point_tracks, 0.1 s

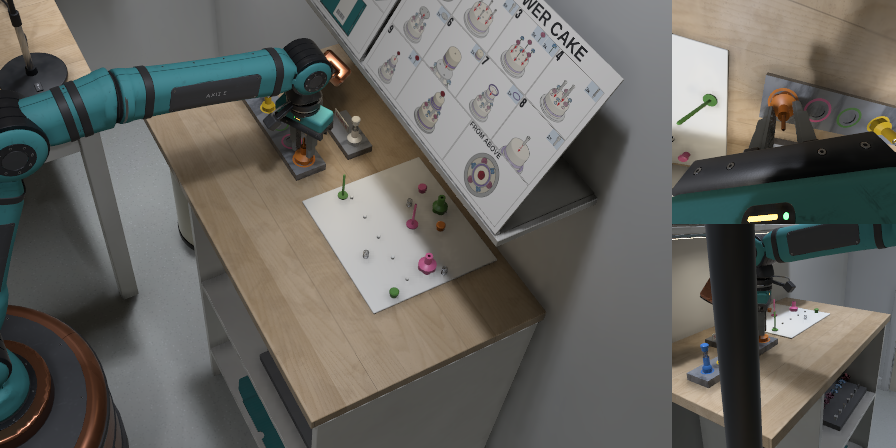R -67 -158 1834, -4 61 79, -83 -46 31, 25. Camera 1415, 4 -61 -79
0: (303.3, 105.3, 1.739)
1: (311.5, 151.4, 1.827)
2: (293.7, 142.0, 1.841)

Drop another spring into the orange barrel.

0: (299.5, 111.0, 1.716)
1: (307.9, 157.6, 1.804)
2: (290.1, 147.8, 1.818)
